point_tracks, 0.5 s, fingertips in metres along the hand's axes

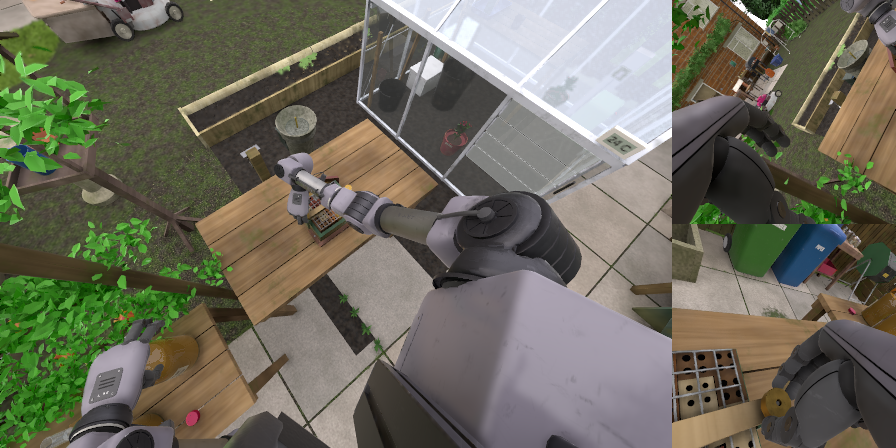R -123 -34 911, 0 36 93, -13 92 -36, 26, tips 15 24 125, 22 66 126, 5 64 125, -11 40 66, -27 38 60. L -377 259 470, -29 17 94, 18 98 -12, 72, tips 15 -4 124, 24 -90 126, 5 -90 125, -11 -40 66, -27 -38 59. Base. Head -60 69. Camera 954, 0 -36 -93
0: (300.7, 201.4, 0.799)
1: (305.8, 209.6, 0.919)
2: (303.8, 219.8, 0.903)
3 thumb: (0.015, 0.024, 0.125)
4 index: (0.022, 0.066, 0.126)
5 middle: (0.005, 0.064, 0.125)
6 ring: (-0.011, 0.040, 0.066)
7 little: (-0.027, 0.038, 0.060)
10: (120.0, 372.7, 0.357)
11: (157.0, 369.4, 0.464)
12: (153.6, 323.8, 0.475)
13 thumb: (0.015, -0.004, 0.124)
14 index: (0.024, -0.090, 0.126)
15 middle: (0.005, -0.090, 0.125)
16 ring: (-0.011, -0.040, 0.066)
17 little: (-0.027, -0.038, 0.059)
base: (0.000, 0.000, 0.000)
head: (-1.050, 1.200)

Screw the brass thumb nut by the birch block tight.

0: (300.7, 201.4, 0.800)
1: (308.1, 213.4, 0.913)
2: (302.1, 215.8, 0.910)
3 thumb: (0.019, 0.061, 0.110)
4 index: (0.020, 0.046, 0.118)
5 middle: (0.005, 0.049, 0.118)
6 ring: (-0.011, 0.040, 0.060)
7 little: (-0.027, 0.038, 0.055)
10: (120.2, 372.7, 0.357)
11: (157.2, 369.4, 0.464)
12: (153.8, 323.8, 0.476)
